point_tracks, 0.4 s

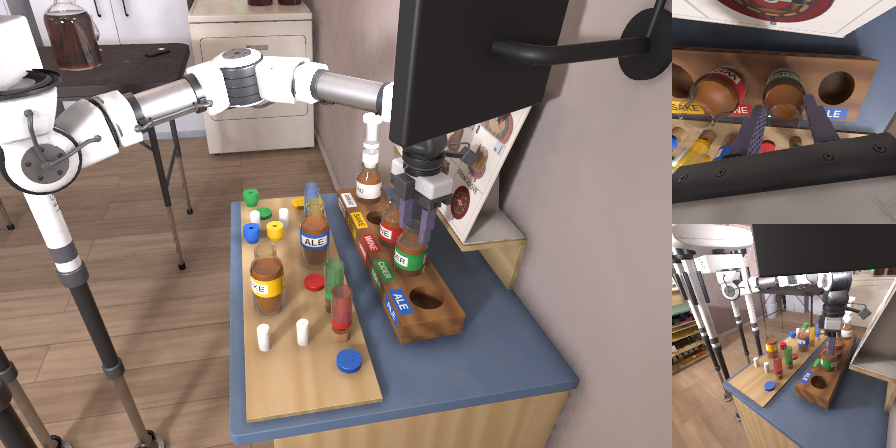R 143 8 836, 0 83 55, 49 48 -72, 46. Base. Camera 606, 1 -83 -56
0: (421.1, 167.7, 0.770)
1: (403.1, 218.7, 0.860)
2: (425.6, 236.6, 0.812)
base: (0.000, 0.000, 0.000)

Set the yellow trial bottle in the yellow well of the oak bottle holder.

0: (421.3, 161.4, 0.762)
1: (402.2, 212.8, 0.855)
2: (426.6, 232.0, 0.803)
